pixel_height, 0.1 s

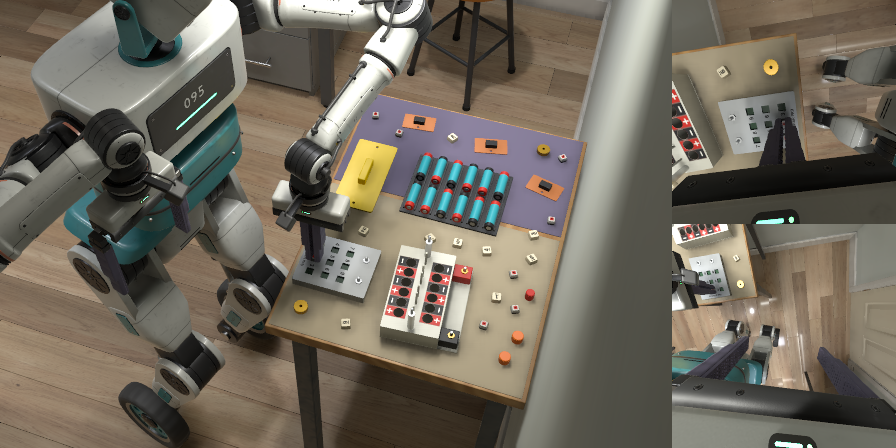R -298 1091 765, 0 100 0, -58 0 -81, 128. L -62 1343 942, 1 100 0, -95 1 32, 5. Base. Camera 1384, -1 80 60, 100 2 0

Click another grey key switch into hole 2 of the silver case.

R151253293 L314251041500500500513 B500500500
